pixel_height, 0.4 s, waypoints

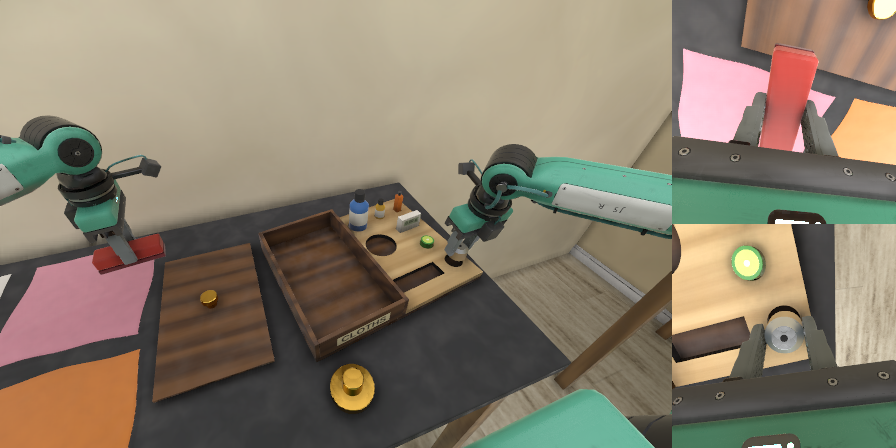R 267 461 468, -8 98 16, 92 1 39, 37. L -385 401 399, 0 100 1, 43 1 -90, 35. Base. Head -20 40. Camera 528, 0 65 76, 100 0 0

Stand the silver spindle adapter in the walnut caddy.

R457250054500500500495 L128248127500500500496 B500500500 E500500
